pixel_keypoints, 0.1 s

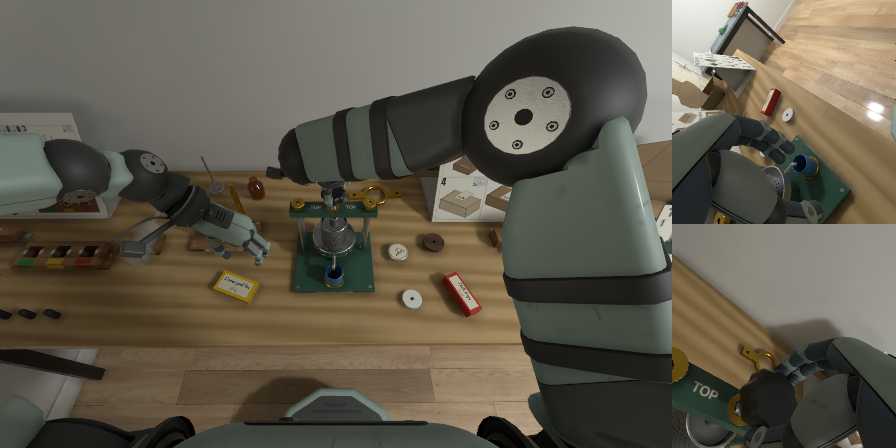R -4 -68 600, 1 59 81, 30 -77 56, 48, tips 11 8 104, 20 69 105, 5 69 105, -8 34 49. L -168 58 506, 0 59 81, -100 -8 6, 46, tips 12 -10 104, 20 -68 105, 5 -69 105, -8 -34 55. Base. Head 0 54. Camera 694, 0 -59 -81

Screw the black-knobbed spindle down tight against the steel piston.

R496383502492466504502436498t501501500i500500500m500500500r500500501 L385485501391544500423548501t500500500i500500500m500501500r500500500 B500500500 E500499
